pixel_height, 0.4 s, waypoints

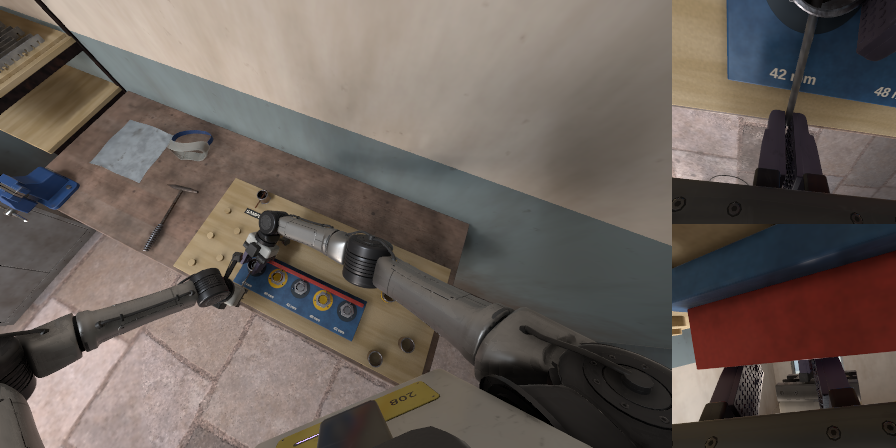R -276 756 150, -52 57 -63, 77 0 -64, 41. L -316 768 60, 0 100 -1, 91 0 -42, 4. Base. Head -19 69. Camera 830, 0 93 36, 100 0 0

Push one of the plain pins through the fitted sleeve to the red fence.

R251264073500500500460 L241284063500500500497 B500500500
